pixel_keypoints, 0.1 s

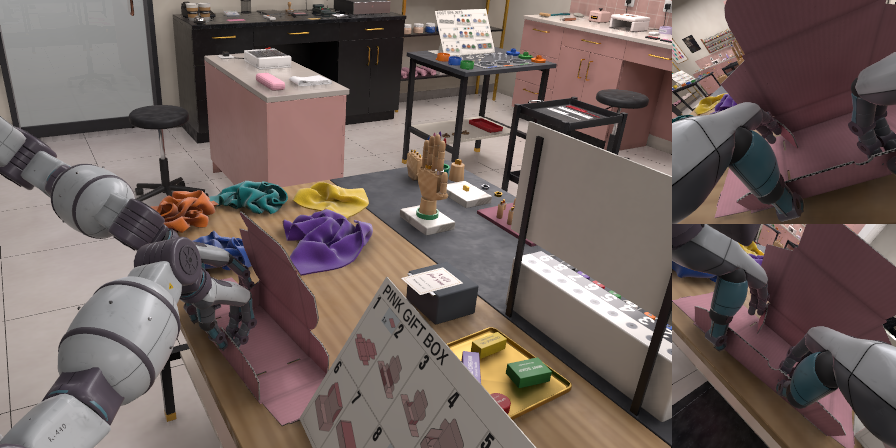R -214 227 1215, -3 90 43, 73 -28 63, 0, tips 23 53 151, 32 71 153, 7 68 153. L -248 170 1353, 19 92 33, -77 35 -54, 108, tips 21 4 151, 27 -129 150, 5 -120 155. Base. Camera 794, 3 -90 -44

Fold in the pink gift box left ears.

R387599503384680503393674503t503530486i497480491m500490495 L378549485367639496412607488t501487503i503512505m500509499 B500500500
